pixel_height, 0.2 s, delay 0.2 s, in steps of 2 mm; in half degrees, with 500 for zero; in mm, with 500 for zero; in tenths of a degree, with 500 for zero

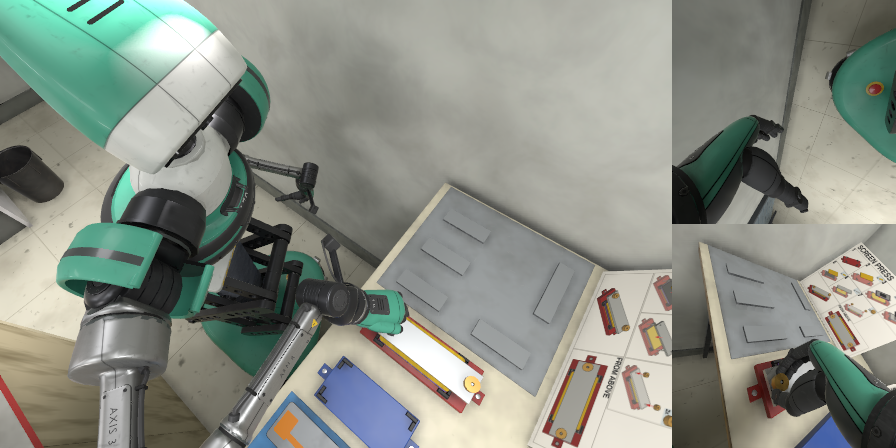R 64 660 176, 0 100 1, 100 0 9, 20, tips 15 29 124, 24 64 125, 6 64 125, -10 42 56, -22 41 51. L -203 969 680, -79 60 9, -57 -69 -44, 96, tips 15 12 123, 21 -106 124, 4 -106 125, -13 -107 122, -28 -104 102. Base. Camera 1574, -3 86 51, 100 4 0

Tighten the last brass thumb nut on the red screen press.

R380313457499602500485t503519494i498490497m500491497r500500500l500500500 L290199302 B500500500
